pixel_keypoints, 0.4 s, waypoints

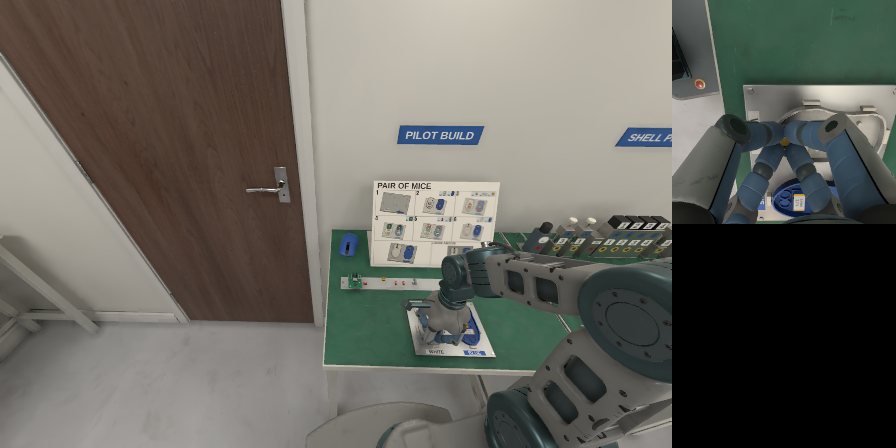R 261 293 681, 0 76 65, 73 -45 52, 8, tips 0 -13 158, 14 0 158, 0 15 158, -13 0 158. Base. Camera 707, 0 -76 -64

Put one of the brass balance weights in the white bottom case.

R608626503594666506598658500t500502499i496500498m500496498r504500498 B500500500
